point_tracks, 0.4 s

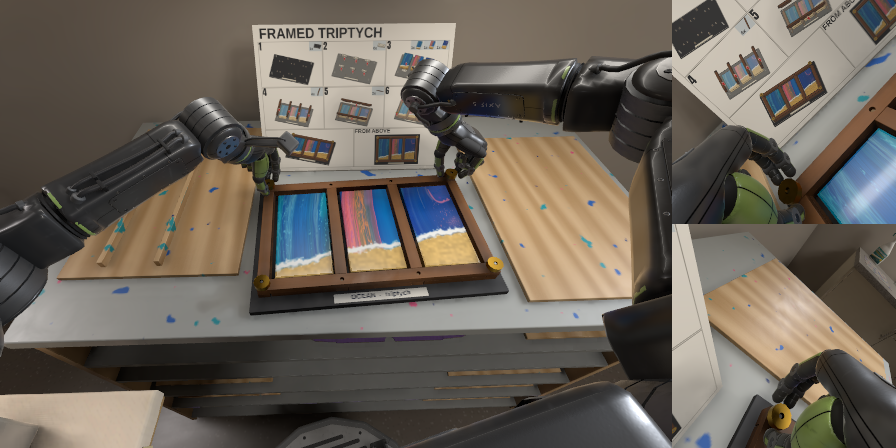R 247 -114 671, 0 64 77, 99 -8 7, 27, tips 15 26 124, 23 66 125, 6 68 126, -9 40 59, -21 40 54. L -141 -85 647, 0 64 77, -16 76 -63, 27, tips 16 -26 124, 24 -68 125, 5 -68 125, -9 -40 63, -21 -39 56. Base. Head -16 50. Camera 494, 0 -64 -77
0: (468.7, 119.5, 0.579)
1: (439.7, 170.4, 0.669)
2: (460.7, 168.9, 0.672)
3: (0.015, 0.026, 0.124)
4: (0.023, 0.066, 0.125)
5: (0.006, 0.068, 0.126)
6: (-0.009, 0.040, 0.059)
7: (-0.021, 0.040, 0.054)
10: (255.7, 131.9, 0.554)
11: (263.7, 189.7, 0.632)
12: (270.3, 174.2, 0.662)
13: (0.016, -0.026, 0.124)
14: (0.024, -0.068, 0.125)
15: (0.005, -0.068, 0.125)
16: (-0.009, -0.040, 0.063)
17: (-0.021, -0.039, 0.056)
base: (0.000, 0.000, 0.000)
head: (-0.272, 0.871)

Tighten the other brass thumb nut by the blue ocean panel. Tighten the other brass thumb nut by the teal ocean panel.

0: (469.1, 120.1, 0.579)
1: (446.7, 175.7, 0.659)
2: (454.9, 164.9, 0.682)
3: (0.015, 0.029, 0.124)
4: (0.024, 0.065, 0.125)
5: (0.006, 0.066, 0.125)
6: (-0.010, 0.040, 0.065)
7: (-0.021, 0.039, 0.059)
10: (256.9, 131.1, 0.554)
11: (273.8, 187.2, 0.635)
12: (262.3, 175.3, 0.658)
13: (0.015, -0.029, 0.124)
14: (0.024, -0.066, 0.125)
15: (0.006, -0.067, 0.125)
16: (-0.010, -0.040, 0.065)
17: (-0.021, -0.039, 0.059)
head: (-0.270, 0.871)
